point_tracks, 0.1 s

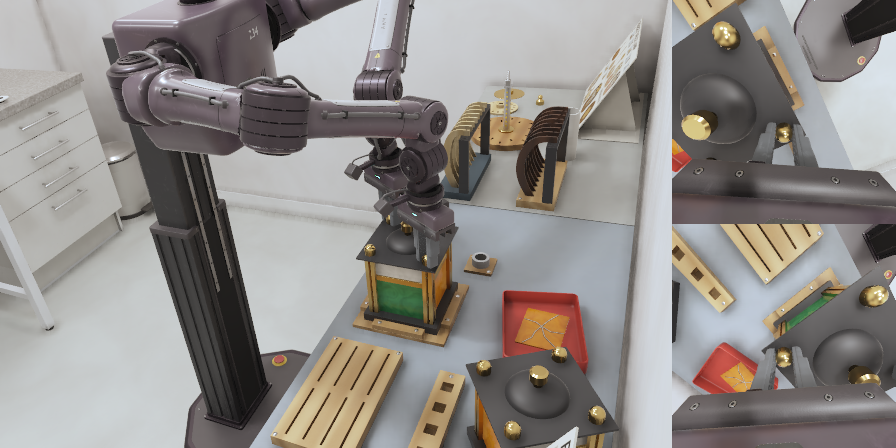R 174 64 1179, 11 84 52, -53 -39 75, 21. L 117 -15 1318, 11 84 53, -53 -40 75, 21. Base. Camera 882, -11 -84 -53
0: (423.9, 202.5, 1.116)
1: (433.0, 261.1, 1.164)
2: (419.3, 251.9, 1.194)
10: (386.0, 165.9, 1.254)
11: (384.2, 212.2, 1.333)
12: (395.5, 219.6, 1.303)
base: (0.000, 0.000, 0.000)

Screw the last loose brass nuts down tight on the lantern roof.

0: (424.0, 201.9, 1.117)
1: (427.9, 260.3, 1.167)
2: (424.7, 251.5, 1.193)
10: (385.9, 165.7, 1.254)
11: (388.7, 212.1, 1.330)
12: (390.7, 219.3, 1.305)
